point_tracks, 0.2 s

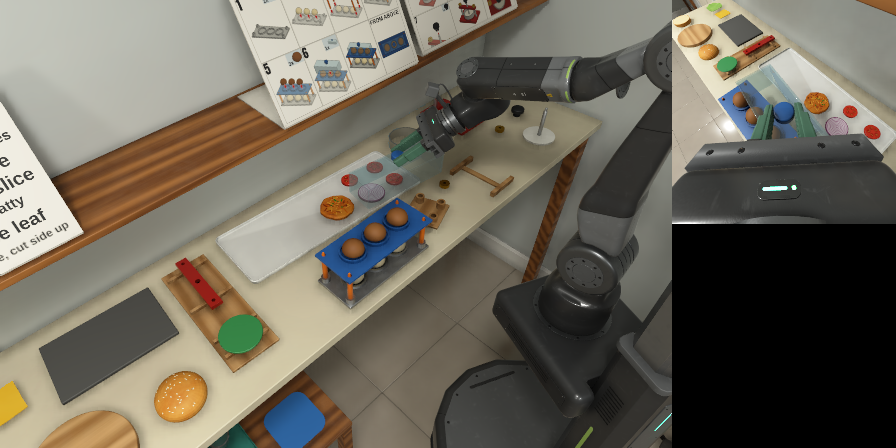R 140 -153 1102, -77 49 41, -7 -70 71, 29. Base. Camera 935, -5 -71 -70
0: (443.5, 123.9, 1.053)
1: (399.4, 161.3, 1.085)
2: (395.9, 148.2, 1.120)
base: (0.000, 0.000, 0.000)

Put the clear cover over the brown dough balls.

0: (432.8, 136.4, 1.028)
1: (389.1, 175.1, 1.060)
2: (385.3, 164.0, 1.087)
